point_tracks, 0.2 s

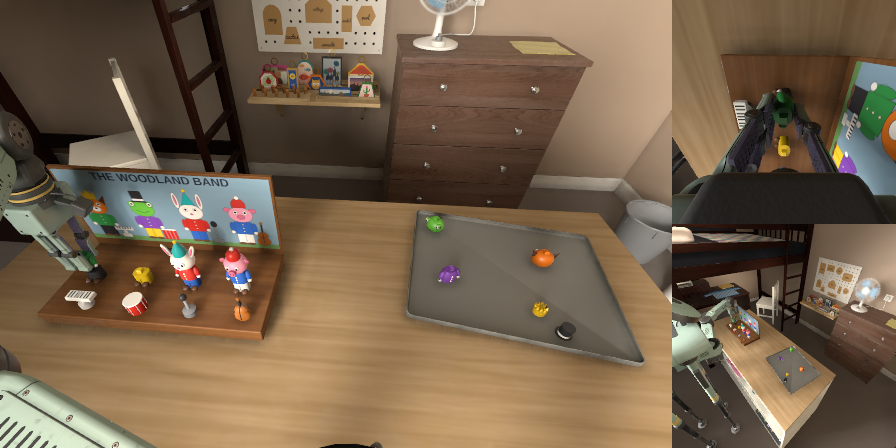R -492 62 625, 1 74 67, 8 -67 74, 24. Base. Head 5 42. Camera 1351, 0 -74 -67
0: (43.4, 206.6, 0.545)
1: (73.3, 263.4, 0.609)
2: (88.5, 246.6, 0.642)
base: (0.000, 0.000, 0.000)
head: (0.086, 0.733)

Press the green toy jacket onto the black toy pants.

0: (44.7, 206.3, 0.546)
1: (75.7, 261.2, 0.614)
2: (87.6, 248.1, 0.639)
head: (0.087, 0.733)
